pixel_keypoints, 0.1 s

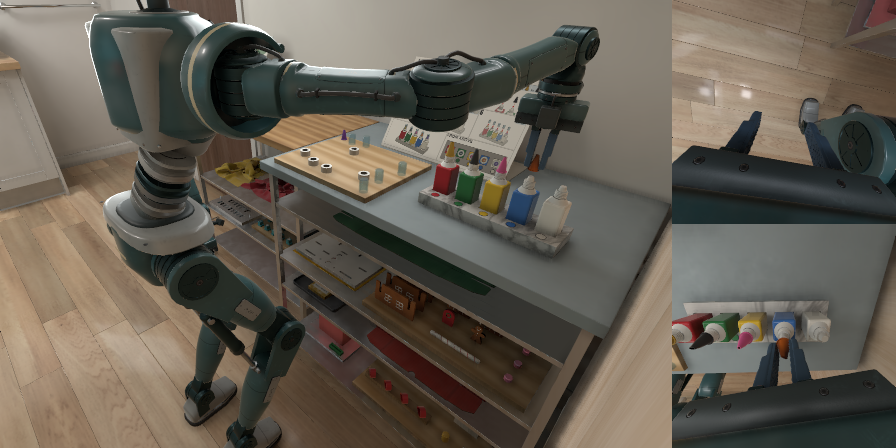R 397 -125 753, -2 85 53, 83 30 -46, 16. L -462 142 1363, -2 86 52, 71 38 -60, 61. Base. Camera 1309, 1 -85 -53

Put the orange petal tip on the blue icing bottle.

R716319505689408503705412506 L366516500
